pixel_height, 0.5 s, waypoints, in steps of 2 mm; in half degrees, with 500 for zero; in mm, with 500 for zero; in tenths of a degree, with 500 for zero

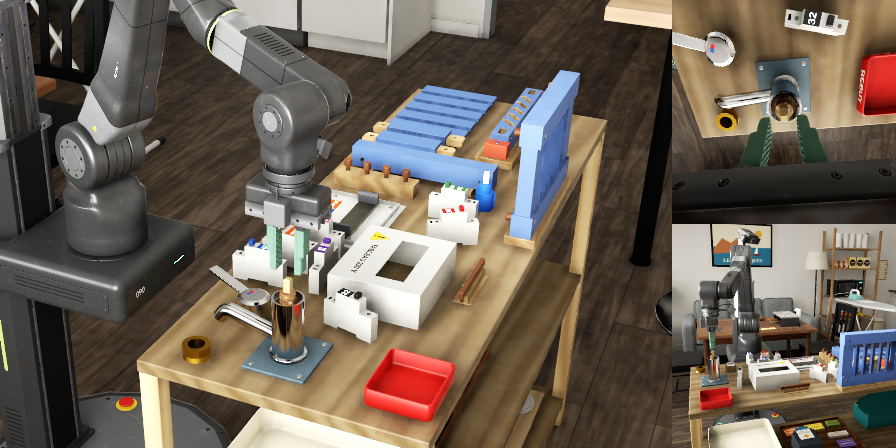R -53 760 1313, -1 100 0, 92 1 -40, 27. Base. Camera 1773, 1 47 88, 100 -2 0

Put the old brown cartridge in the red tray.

R287281490500500499500 B500500500
